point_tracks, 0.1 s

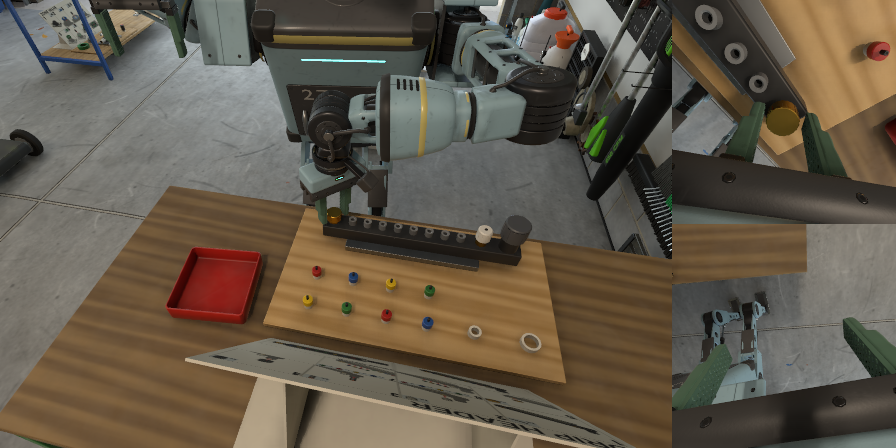R -342 -321 709, 1 67 74, -100 -4 5, 110. L -5 -23 763, 1 67 74, -86 38 -34, 38. Base. Camera 629, -1 -67 -74
0: (120.9, -27.9, 0.620)
1: (183.0, 48.3, 0.705)
2: (114.0, 46.9, 0.712)
10: (331.6, 163.3, 0.674)
11: (319.7, 216.8, 0.753)
12: (345.1, 205.9, 0.773)
base: (0.000, 0.000, 0.000)

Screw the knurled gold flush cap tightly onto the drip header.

0: (120.9, -28.2, 0.620)
1: (183.1, 48.1, 0.705)
2: (114.1, 46.7, 0.712)
10: (331.6, 162.8, 0.674)
11: (324.6, 220.1, 0.746)
12: (340.1, 202.0, 0.779)
